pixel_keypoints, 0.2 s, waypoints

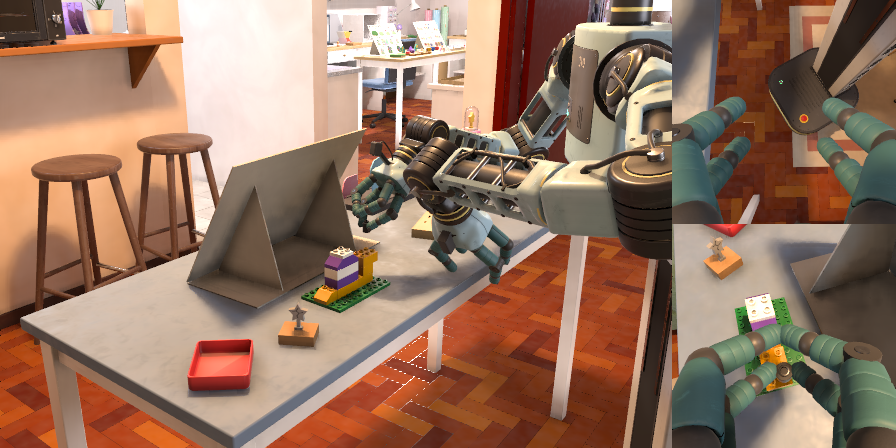R 52 -13 1308, -60 77 -20, -58 -26 77, 0, tips 19 -7 127, 19 4 125, -19 13 130, -19 -13 129. L 221 59 1046, 40 59 70, 77 20 -61, 58, tips 19 37 131, 19 -37 131, -19 -37 131, -19 37 131. Base. Camera 1353, -1 -94 -33

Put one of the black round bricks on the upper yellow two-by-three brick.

R561420499529491499522487499t500501500i500497499m500485493r500516493 L618487499660562501618547498t500500500i500501500m500501500r500499500 B500500500
